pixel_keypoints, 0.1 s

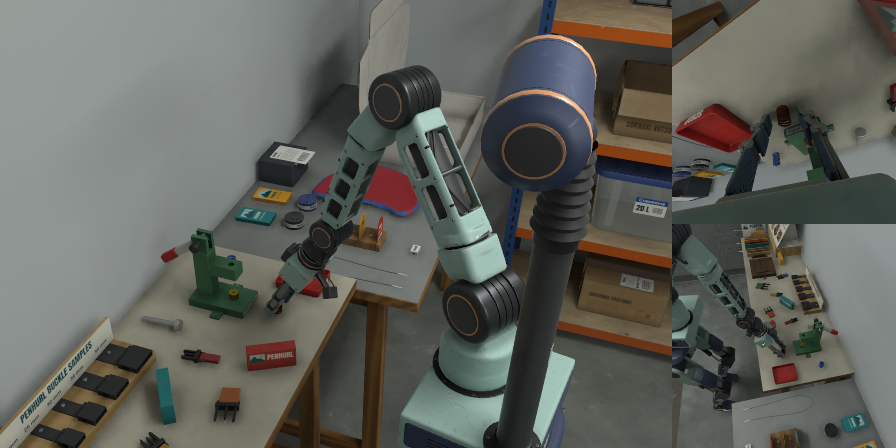R -126 171 1665, -42 57 71, -55 47 -70, 46. Base. Camera 1121, 1 -82 -57

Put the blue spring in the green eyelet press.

R463563495451594495434617495 B500500500
